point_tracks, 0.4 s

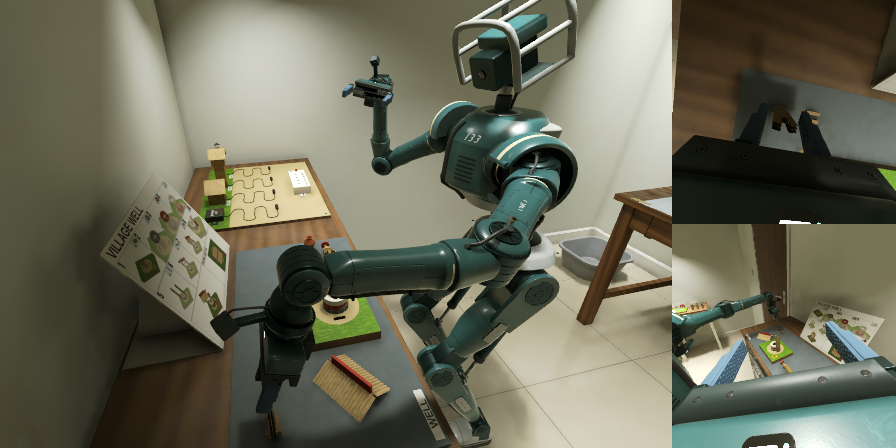R 83 -370 1020, -33 51 -79, -93 -31 19, 110. L -108 246 519, -32 87 38, -22 -46 86, 44. Base. Camera 1409, -2 -88 -48
0: (373.3, 88.6, 1.114)
1: (384.6, 102.5, 1.007)
2: (342.7, 91.7, 1.032)
10: (283.8, 326.9, 0.473)
11: (262.1, 370.2, 0.546)
12: (263.8, 407.0, 0.491)
base: (0.000, 0.000, 0.000)

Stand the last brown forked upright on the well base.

10: (283.6, 326.8, 0.473)
11: (262.2, 375.9, 0.537)
12: (263.3, 399.9, 0.501)
